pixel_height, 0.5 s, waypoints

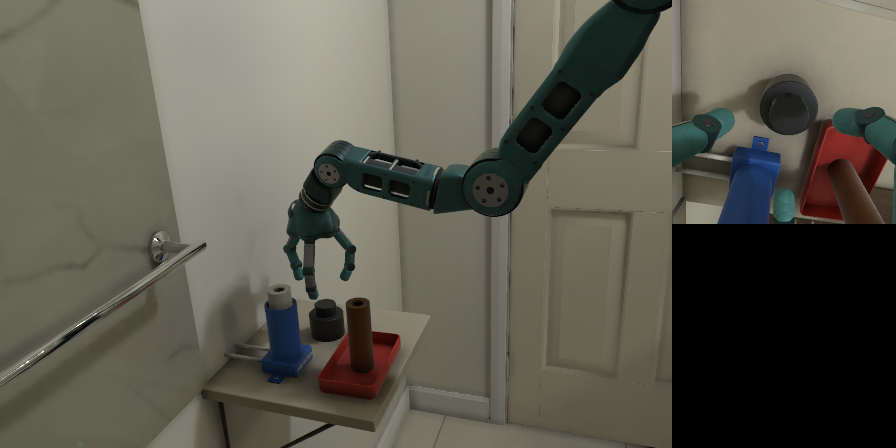R -72 499 1076, 0 100 0, 76 0 -64, 85, tips 0 -51 152, 44 25 152, -44 25 152. Base. Camera 618, -3 34 94, 100 8 0

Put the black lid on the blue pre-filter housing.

R323301067500502501499t500500500i500500500m500500500 B500500500
